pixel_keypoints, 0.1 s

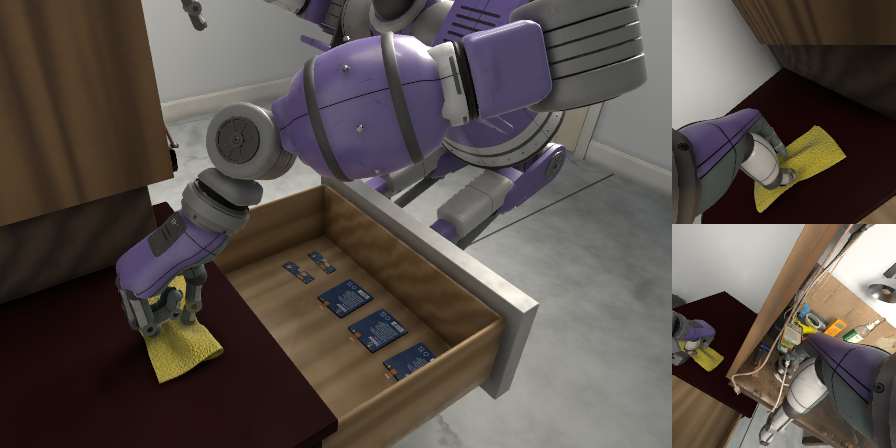R -219 -234 594, -2 82 57, -82 32 -48, 96, tips 15 -12 123, 21 106 124, 4 106 125, -13 107 122. L -181 104 543, -3 82 57, 87 -26 42, 10, tips 15 -29 124, 15 -65 126, 7 -43 74, -10 -40 66. Camera 577, 2 -82 -57

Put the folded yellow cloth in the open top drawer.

R295091500 L315511503345639499325649506t501491498i501509498m500500500r500500500
